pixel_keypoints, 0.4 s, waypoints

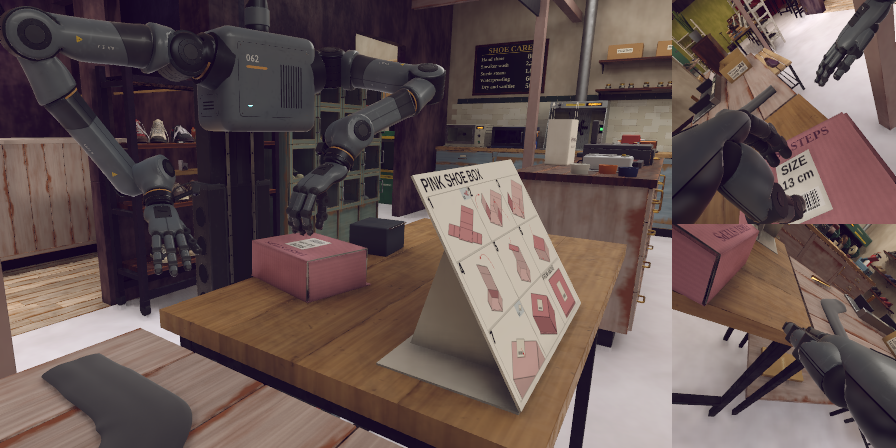R -352 91 993, -1 98 19, 43 18 -88, 28, tips 58 103 74, 33 142 97, 6 153 101, -22 144 97. L -56 2 959, -7 97 23, 65 -13 75, 44, tips 17 -17 123, 26 -77 125, 6 -78 125, -15 -77 121. Base. Camera 1119, 1 -98 -20

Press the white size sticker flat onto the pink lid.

R335480500337556503340566497t500500500i500500500m500500500r500499501 L470413506481495500457501507t500500500i500500500m500500500r500501500 B500500500
